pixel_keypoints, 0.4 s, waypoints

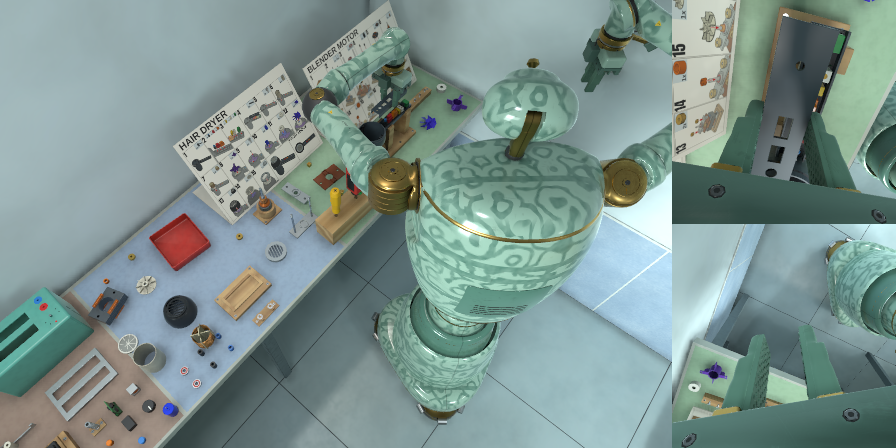R 646 -362 1187, 3 51 86, -2 86 -51, 25. L 167 -388 1445, 3 50 86, 75 56 -35, 33. Base. Camera 2029, -4 -50 -86

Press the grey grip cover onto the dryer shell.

R772229500 L560281507563330508551320505 B500500500
